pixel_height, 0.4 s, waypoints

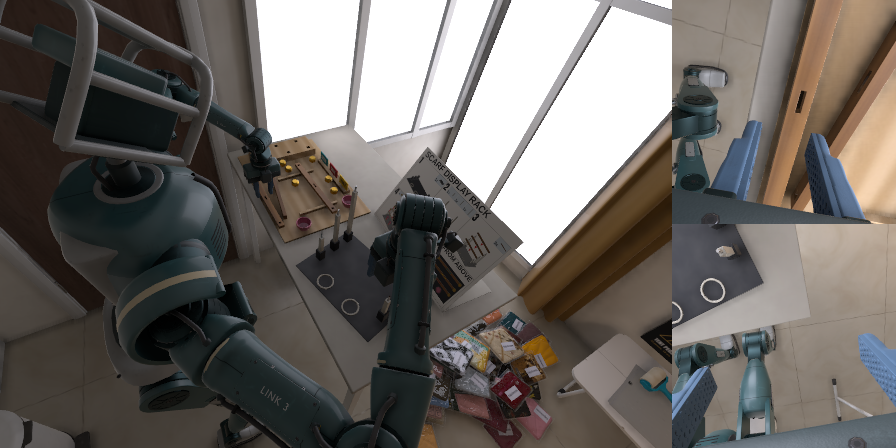R 144 542 316, 0 100 -2, 49 -2 -87, 110. L -191 801 852, -2 100 -1, 87 2 49, 35. Base. Camera 869, 6 74 67, 100 -8 0

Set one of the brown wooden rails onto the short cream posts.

R390293328 L264187070500500499500 B500500500
